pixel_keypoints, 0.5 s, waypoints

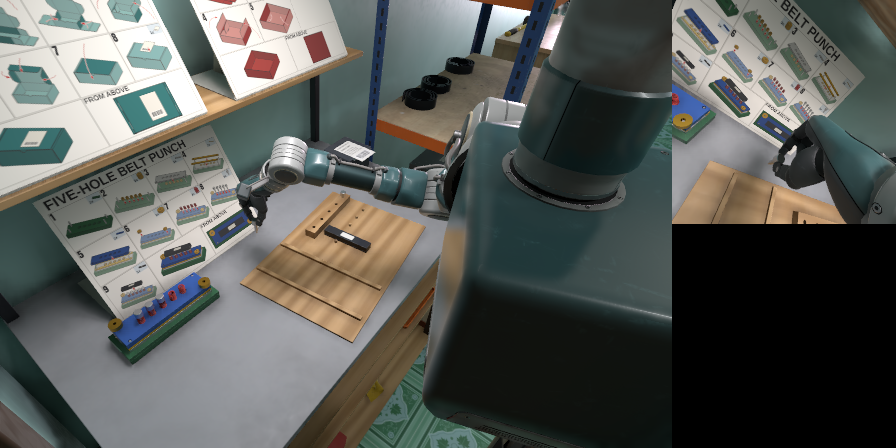R -190 -12 915, -4 75 66, -79 -43 44, 3, tips 16 35 124, 16 60 125, 7 45 63, -11 43 56, -22 41 51. Base. Camera 736, 3 -75 -66

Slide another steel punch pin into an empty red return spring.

R359466406372533417368528414t501512496i502488496m500500500r500500500l501499501 B500500500
